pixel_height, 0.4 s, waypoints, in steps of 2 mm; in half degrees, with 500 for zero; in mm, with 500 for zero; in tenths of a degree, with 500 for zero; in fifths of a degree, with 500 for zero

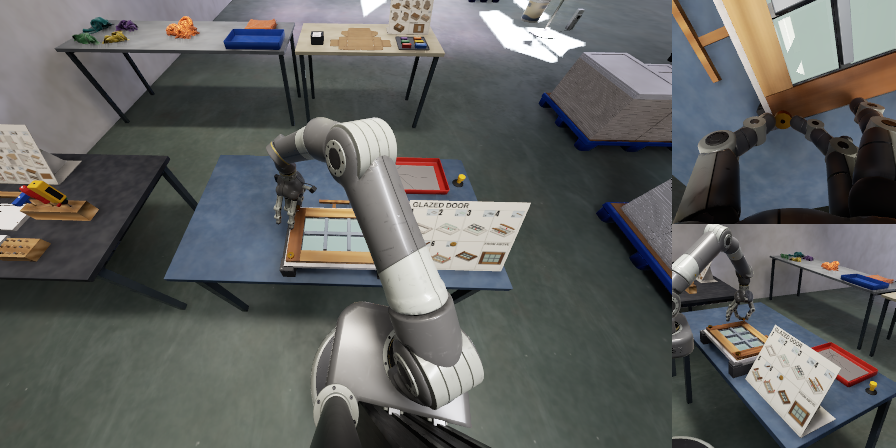R -166 747 576, 0 100 0, -40 0 -92, 19, tips 0 -23 176, 30 94 176, 0 18 178, -30 94 176. Base. Head 11 57. Camera 1681, 0 84 54, 100 0 0

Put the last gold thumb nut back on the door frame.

R296206462500500500485t500509497i500500500m500486495r500500500 B500500500 E500500
